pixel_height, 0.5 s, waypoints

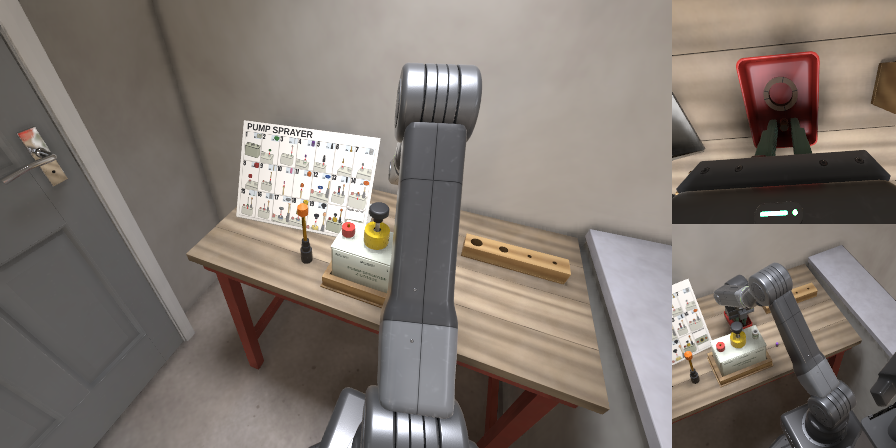R 228 649 674, 0 100 0, 92 0 -40, 19. Base. Camera 676, 0 66 75, 100 0 0

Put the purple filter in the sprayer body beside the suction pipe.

R422230090500476500500 B500500500
